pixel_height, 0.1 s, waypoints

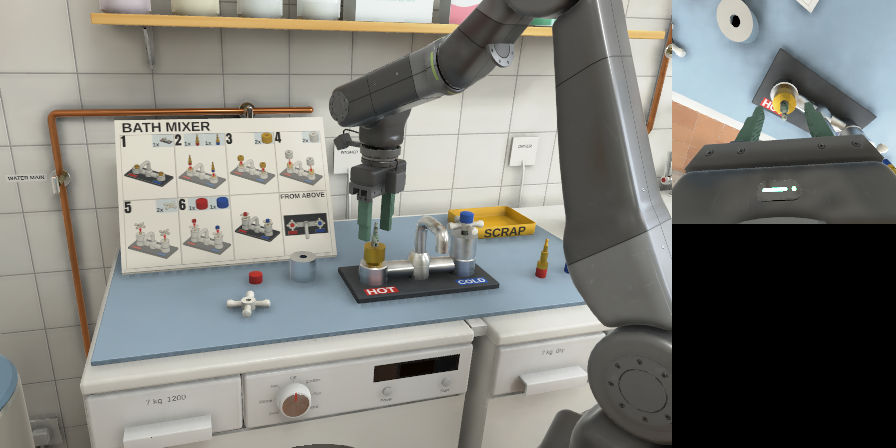R 82 348 895, 0 100 0, 61 0 79, 58. Base. Camera 471, 1 36 93, 100 -3 0

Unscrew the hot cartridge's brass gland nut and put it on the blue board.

R374241096500500500500 B500500500
